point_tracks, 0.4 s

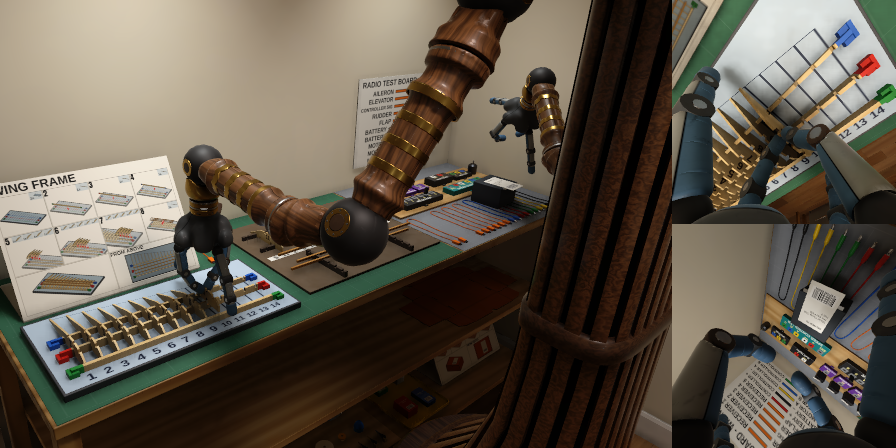R 583 -290 1918, -5 44 90, -95 26 -18, 37, tips 0 -29 163, 146 0 157, 0 28 163, -146 0 158. L -295 137 1279, -9 91 40, 75 -20 63, 0, tips 0 8 178, 120 0 176, 0 -9 178, -116 0 177. Base. Camera 1483, 5 -91 -40
0: (521.1, 114.5, 1.811)
1: (516.6, 134.3, 1.924)
2: (501.3, 138.3, 1.913)
3: (0.000, -0.029, 0.163)
4: (0.146, 0.000, 0.157)
5: (0.000, 0.028, 0.163)
6: (-0.146, 0.000, 0.158)
10: (202.8, 235.6, 1.231)
11: (207.0, 283.0, 1.285)
12: (199.0, 285.4, 1.273)
13: (0.000, 0.008, 0.178)
14: (0.120, 0.000, 0.176)
15: (0.000, -0.009, 0.178)
16: (-0.116, 0.000, 0.177)
base: (0.000, 0.000, 0.000)

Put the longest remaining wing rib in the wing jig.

0: (521.1, 114.4, 1.811)
1: (516.6, 134.3, 1.923)
2: (501.3, 138.3, 1.913)
10: (202.9, 239.5, 1.235)
11: (207.0, 286.5, 1.290)
12: (199.0, 289.0, 1.277)
13: (0.000, -0.019, 0.158)
15: (-0.001, 0.034, 0.139)
